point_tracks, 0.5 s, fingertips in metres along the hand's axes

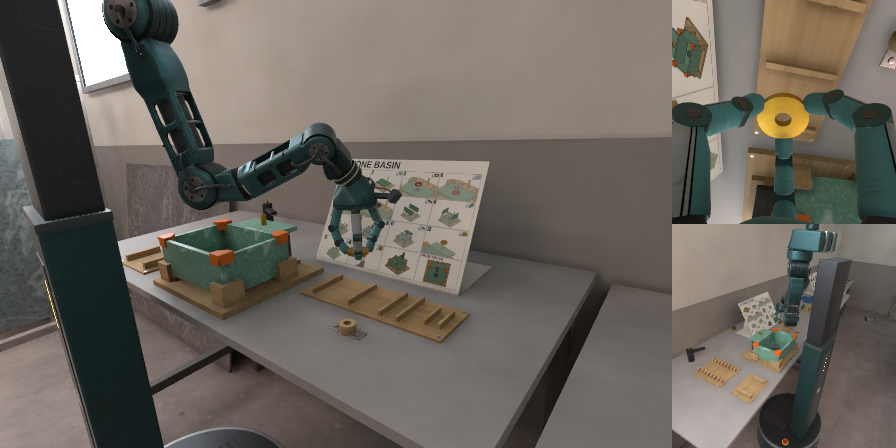R 47 54 851, 7 96 26, -87 19 -45, 41, tips 0 -29 151, 25 14 151, -25 14 152. Base. Camera 383, -7 -96 -26
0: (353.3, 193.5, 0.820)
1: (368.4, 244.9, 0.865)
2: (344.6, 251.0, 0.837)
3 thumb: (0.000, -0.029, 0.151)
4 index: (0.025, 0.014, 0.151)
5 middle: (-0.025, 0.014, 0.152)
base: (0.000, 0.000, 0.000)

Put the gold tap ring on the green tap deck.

0: (302.3, 171.9, 0.912)
1: (311.8, 219.2, 0.963)
2: (301.2, 224.1, 0.925)
3 thumb: (0.000, -0.020, 0.148)
4 index: (0.014, 0.008, 0.147)
5 middle: (-0.013, 0.008, 0.147)
